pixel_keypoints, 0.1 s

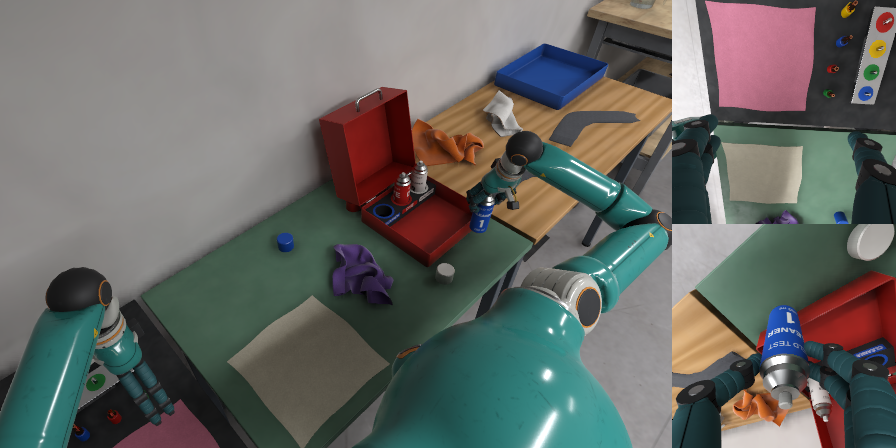R 379 -54 1165, -5 44 90, -97 18 -14, 36, tips 0 -27 145, 12 27 146, -12 25 147. L -324 258 759, 3 71 70, -69 -50 53, 126, tips 0 75 145, 12 -74 147, -12 -74 147. Base. Camera 948, -2 -71 -70

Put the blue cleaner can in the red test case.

R645418507635454506621460507t500521493i500482495m500483495 L277674500 B500500500
